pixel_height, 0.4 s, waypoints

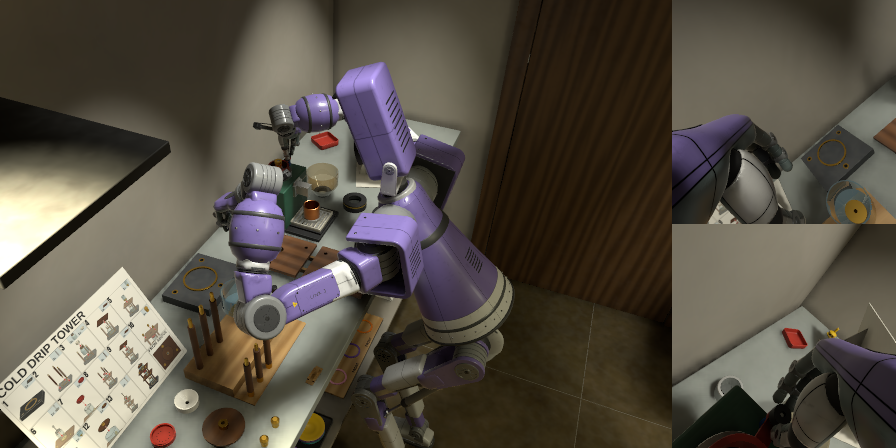R -156 1099 1710, -1 100 0, 19 0 98, 20, tips 11 29 124, 23 64 125, 6 63 125, -10 43 56. L -233 929 1108, 0 100 0, 85 0 -52, 43, tips 15 -18 124, 24 -75 126, 6 -76 125, -10 -40 66. Base. Camera 1313, 0 64 77, 100 -1 0

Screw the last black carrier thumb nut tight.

R287153213500459499499t505499500i500499500m500498500r500497510 L237228384500500500499t500499500i500501500r500500500 B500500500
